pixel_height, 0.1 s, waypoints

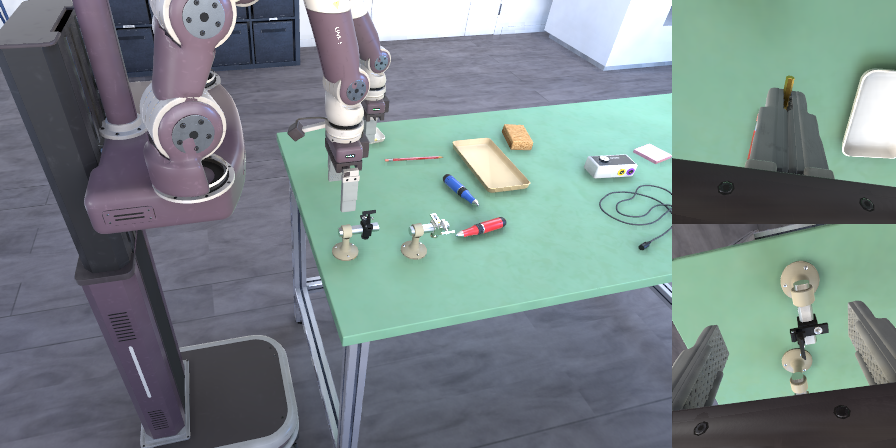R 27 574 795, 0 100 0, -24 0 97, 94. L 111 691 1211, 0 100 -1, -22 1 98, 4. Base. Camera 766, 2 64 77, 100 -3 0

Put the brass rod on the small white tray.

R340189192 L366124072501498499496 B501500500
